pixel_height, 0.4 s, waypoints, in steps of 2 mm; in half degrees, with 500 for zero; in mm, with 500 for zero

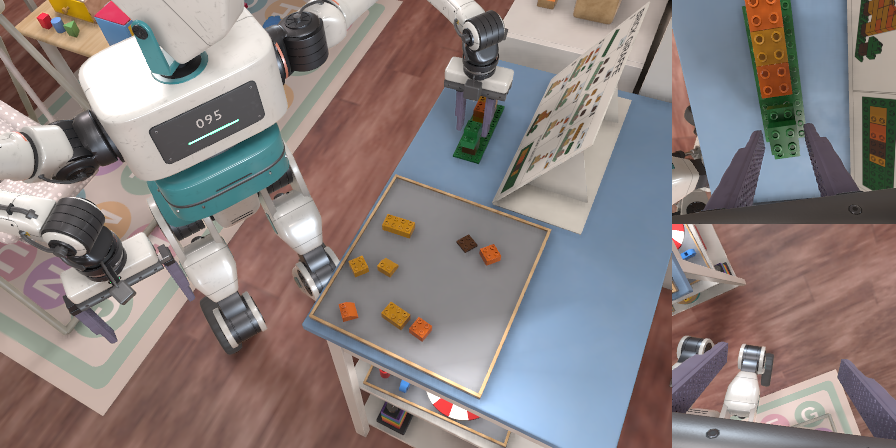R -405 839 415, 0 100 0, -86 0 -50, 128. L 197 986 907, 1 100 0, 90 0 -44, 46. Camera 1829, -9 82 56, 99 11 0

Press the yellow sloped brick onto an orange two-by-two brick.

L471125429500500500500
